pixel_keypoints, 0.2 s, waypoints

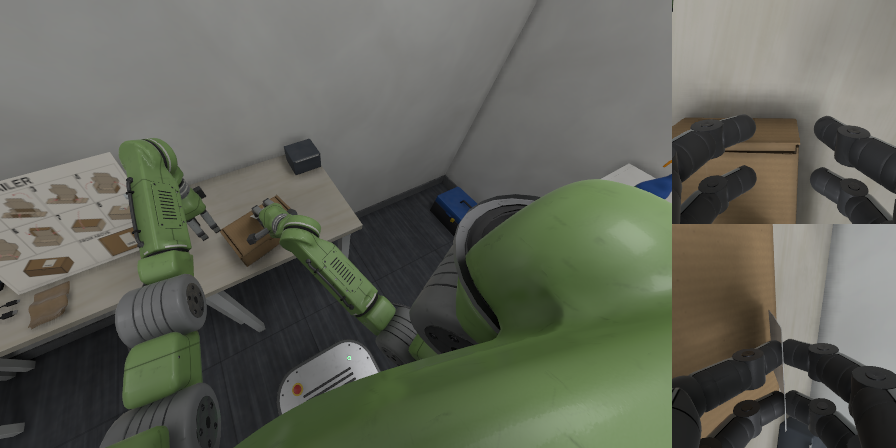R -219 -32 707, -57 -23 79, -36 -80 -49, 0, tips 18 -6 145, 18 5 146, -18 5 146, -18 -5 146. L -382 8 688, 0 56 83, -67 -62 42, 35, tips 19 26 146, 18 -25 146, -18 -26 146, -18 26 146. Base. Camera 1481, 0 -56 -83

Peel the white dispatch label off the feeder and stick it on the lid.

R442496501430489504424477498t501519489i500469480m500470480r500530480 L348464501365493503375512498i500500500m500499500r500500500
